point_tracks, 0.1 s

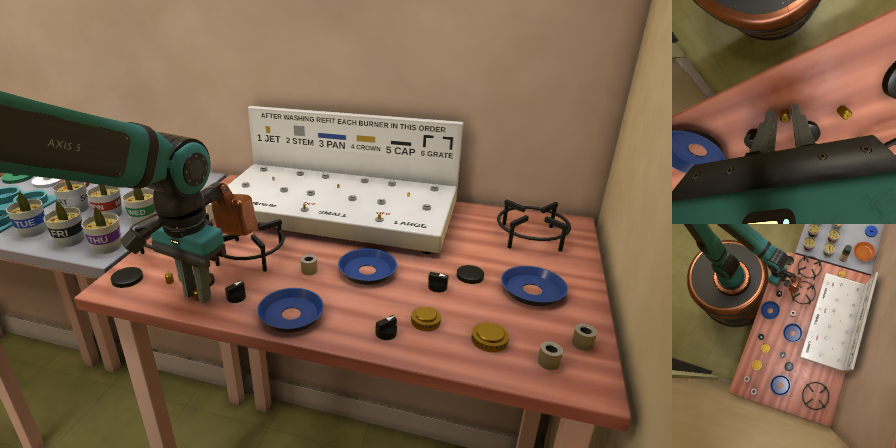R -228 110 865, 3 88 48, -87 -22 44, 22. Camera 522, -2 -88 -48
0: (183.9, 226.1, 0.807)
1: (205.6, 293.5, 0.856)
2: (186.4, 286.6, 0.874)

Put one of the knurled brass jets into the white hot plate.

0: (183.6, 225.9, 0.808)
1: (200.3, 291.4, 0.861)
2: (191.1, 288.1, 0.870)
